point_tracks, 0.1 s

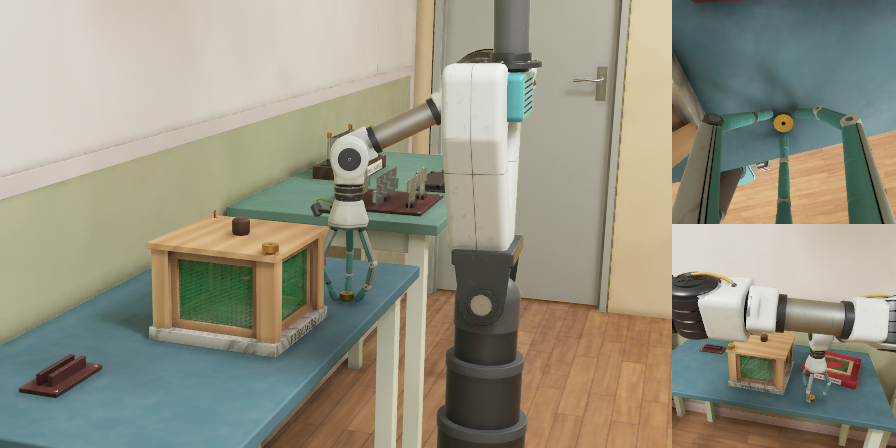R 24 146 2185, -1 98 22, 91 -8 42, 39, tips 0 -26 199, 23 13 199, -22 13 199. Base. Camera 1407, 2 -97 -22
0: (347.1, 237.1, 2.158)
1: (333.5, 294.4, 2.172)
2: (359.0, 291.2, 2.197)
3: (0.000, -0.026, 0.199)
4: (0.023, 0.013, 0.199)
5: (-0.022, 0.013, 0.199)
base: (0.000, 0.000, 0.000)

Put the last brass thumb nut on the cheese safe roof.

0: (347.1, 237.0, 2.158)
1: (334.6, 294.2, 2.173)
2: (357.9, 291.3, 2.196)
3: (0.000, -0.021, 0.199)
4: (0.019, 0.011, 0.199)
5: (-0.018, 0.011, 0.199)
